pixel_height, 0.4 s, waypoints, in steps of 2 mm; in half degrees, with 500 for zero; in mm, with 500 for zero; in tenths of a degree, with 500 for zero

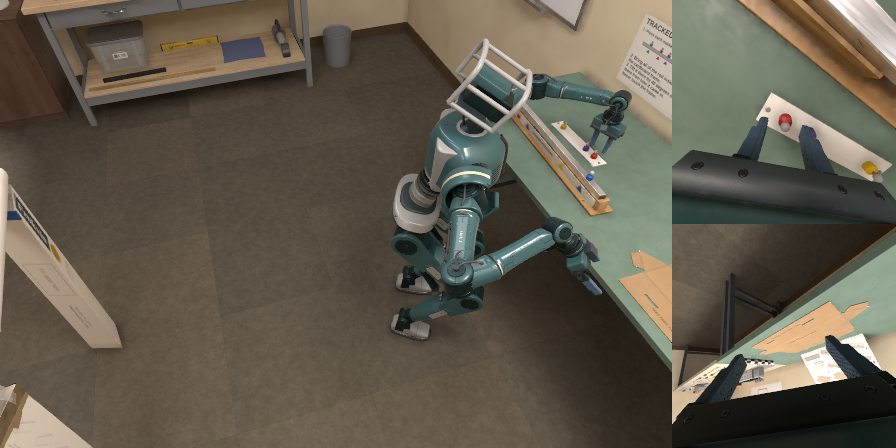R 718 1126 802, 68 70 -22, 30 0 95, 110. L 1010 1213 1480, 0 100 -1, -57 1 82, 44. Base. Camera 2086, -2 74 67, 100 3 0

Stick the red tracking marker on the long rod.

R595273480 L598145435500499500500 B500500500
